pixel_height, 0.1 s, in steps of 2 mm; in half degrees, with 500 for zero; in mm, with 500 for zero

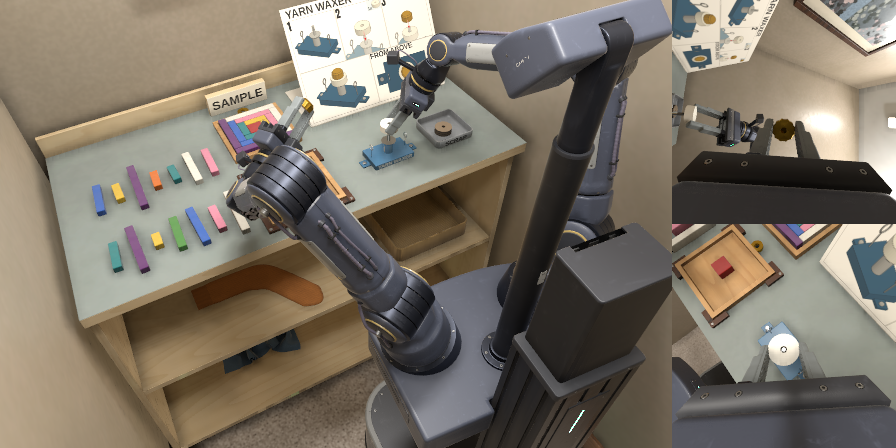R 95 791 1064, -50 87 6, 12 0 99, 41. L -101 662 953, 50 -42 76, -42 -88 -22, 30. Camera 1742, -4 73 68, 100 5 0

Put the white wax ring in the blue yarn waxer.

R391123474500500500494 L302107540500500500490
